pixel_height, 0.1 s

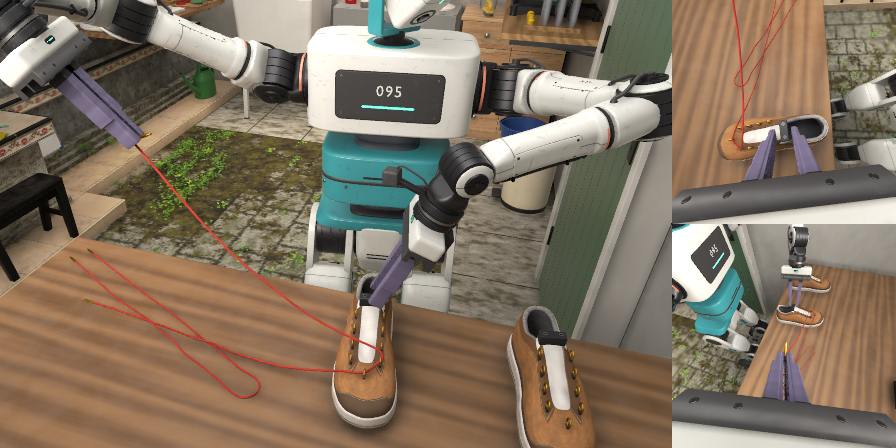R -290 308 702, 60 80 5, -9 13 -99, 4. L 78 570 673, -41 91 6, 13 0 99, 28. Base. Camera 695, 1 54 84, 100 -1 0

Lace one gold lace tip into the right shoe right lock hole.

R130175321507500499496 L379289138503500493500 B500500500
